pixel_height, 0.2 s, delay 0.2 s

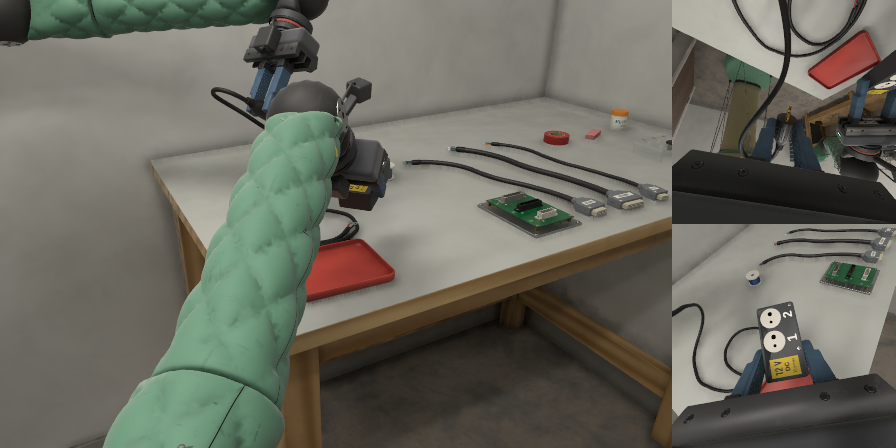R 30 300 740, 31 65 69, 92 -2 -39, 50. L -116 209 842, -30 74 -61, 79 -17 -59, 24. Camera 417, -1 44 90, 100 1 0

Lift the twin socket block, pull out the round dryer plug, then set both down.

R407203084485520511490 L256125169512513488477
